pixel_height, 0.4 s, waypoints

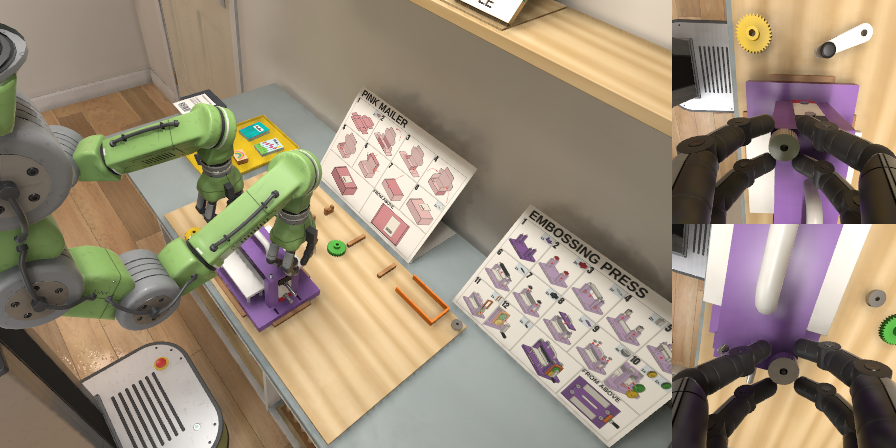R -27 745 553, 0 100 0, 55 0 84, 17, tips 18 -17 145, 18 16 145, -18 16 146, -18 -14 145. L -189 744 667, 0 100 0, 77 0 63, 17, tips 19 17 146, 18 -16 146, -18 -14 145, -18 15 146. Base. Camera 895, 7 74 67, 100 -9 0

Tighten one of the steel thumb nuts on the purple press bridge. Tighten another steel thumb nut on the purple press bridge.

R291260153500500500514t500494502i500508501m500508501r500490502 L224217152500500500515t500507501i500492502m500490501r500509501 B500500500
